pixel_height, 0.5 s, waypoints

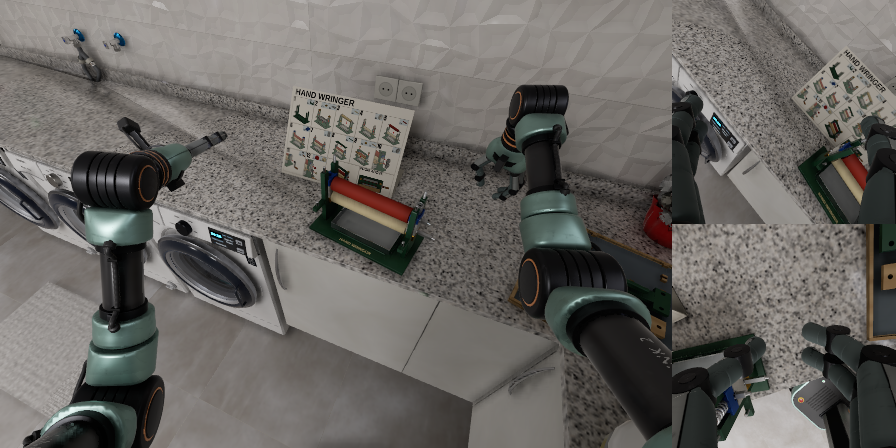R 370 504 558, 8 98 20, 72 7 -69, 30, tips 0 -24 146, 12 23 147, -12 22 147. L -287 372 500, -7 49 87, 87 -40 29, 126, tips 0 75 145, 12 -74 147, -12 -74 147. Base. Head 0 49. Camera 756, 0 75 66, 100 0 0

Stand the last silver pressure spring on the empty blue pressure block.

R548211215501518495501t500500500i500500500m500500500 L187155384 B500500500 E499500
